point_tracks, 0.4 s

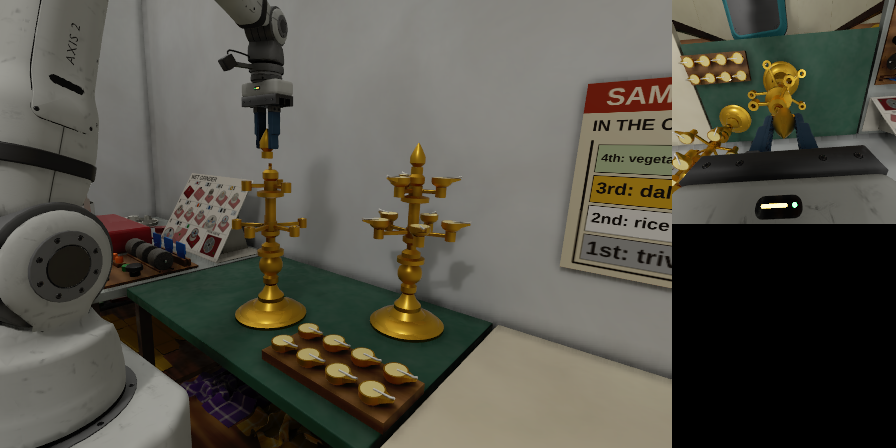R -145 -171 760, -3 98 20, -76 -15 63, 30. Camera 369, 3 -98 -20
0: (265.6, 81.9, 0.736)
1: (273.9, 142.2, 0.744)
2: (258.8, 142.0, 0.775)

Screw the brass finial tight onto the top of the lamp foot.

0: (268.8, 81.3, 0.727)
1: (275.8, 142.3, 0.740)
2: (263.0, 142.1, 0.761)
